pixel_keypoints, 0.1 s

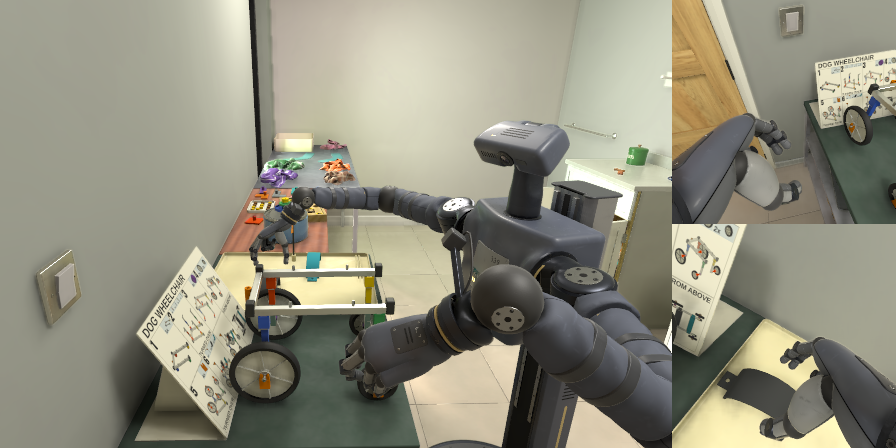R -205 115 1387, 1 99 12, -100 1 -6, 78, tips 15 1 124, 24 93 126, 6 93 125, -10 41 66, -22 39 59. L 59 198 612, -9 64 76, 99 -5 16, 43, tips 14 -18 124, 23 -75 125, 6 -75 125, -10 -40 66, -21 -39 60. Base. Camera 1523, 1 -94 -35

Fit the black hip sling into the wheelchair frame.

R432506514445562516418560519t500500500i500500500m500500500r500500500l500500500 L558651500561707499521713500t500500500i500501500m500500500r500500500l499500500 B500500500
